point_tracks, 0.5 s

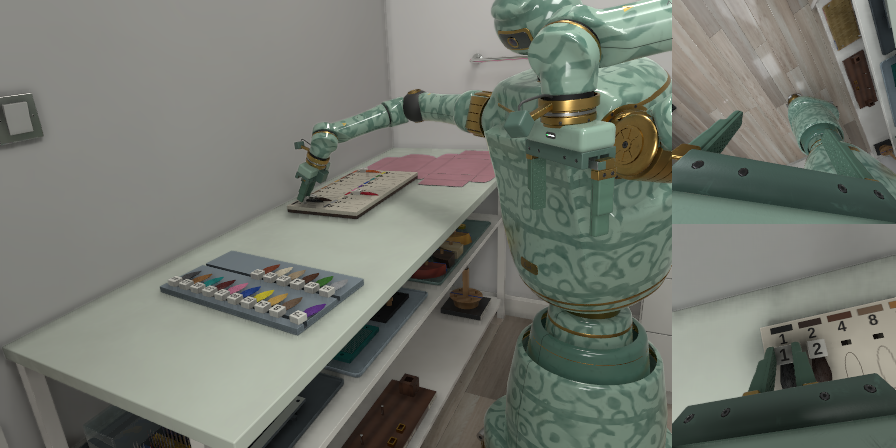R -100 -88 1597, -33 78 54, 51 -34 79, 22. L 304 -16 679, 13 93 34, -26 -30 92, 110. Base. Camera 490, -10 -94 -33
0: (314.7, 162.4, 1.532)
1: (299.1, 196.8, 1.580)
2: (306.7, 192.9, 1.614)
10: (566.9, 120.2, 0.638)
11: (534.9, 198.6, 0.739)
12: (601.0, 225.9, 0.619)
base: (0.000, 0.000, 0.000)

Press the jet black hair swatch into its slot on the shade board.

0: (315.8, 170.6, 1.540)
1: (302.3, 203.5, 1.597)
2: (305.8, 201.6, 1.613)
10: (567.2, 120.3, 0.638)
11: (535.1, 198.6, 0.738)
12: (601.3, 226.0, 0.619)
